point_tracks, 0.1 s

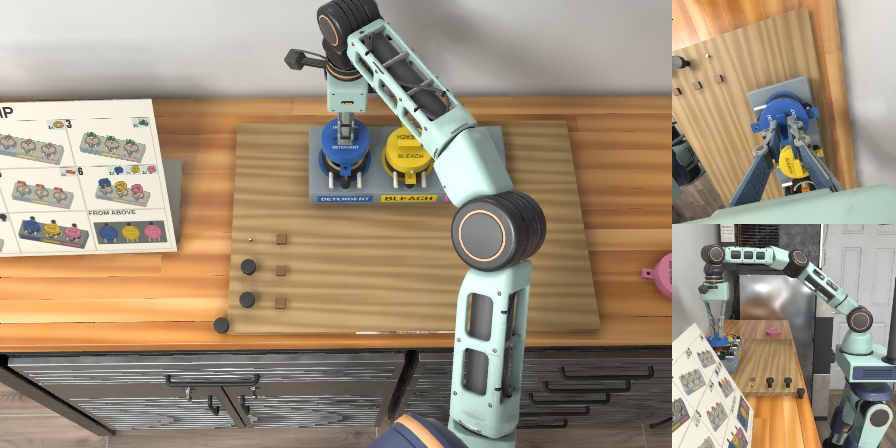R 16 -160 1257, 0 42 91, -1 -91 42, 13. Base. Camera 1239, 1 -42 -91
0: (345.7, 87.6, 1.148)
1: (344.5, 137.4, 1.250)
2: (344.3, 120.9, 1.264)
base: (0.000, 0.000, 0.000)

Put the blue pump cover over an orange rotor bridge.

0: (346.4, 87.8, 1.148)
1: (344.8, 136.0, 1.252)
2: (344.6, 122.5, 1.263)
